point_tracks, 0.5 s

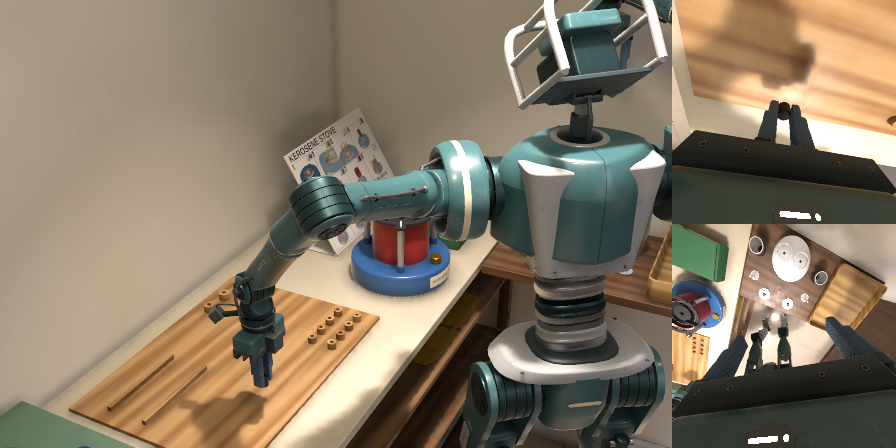R 611 -368 1939, 3 89 46, 99 -8 9, 110. L -142 299 1621, 3 89 45, 49 -41 77, 17. Base. Camera 1101, -3 -89 -46
0: (602.8, 13.9, 1.884)
1: (569.8, 67.3, 1.933)
2: (623.5, 63.7, 1.945)
10: (257.3, 324.5, 1.567)
11: (267.2, 371.0, 1.635)
12: (256.7, 381.3, 1.607)
base: (0.000, 0.000, 0.000)

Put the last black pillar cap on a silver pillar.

0: (602.8, 13.8, 1.884)
1: (569.9, 67.2, 1.933)
2: (623.5, 63.6, 1.945)
10: (295.1, 277.0, 1.639)
11: (300.8, 325.2, 1.702)
12: (295.8, 330.2, 1.686)
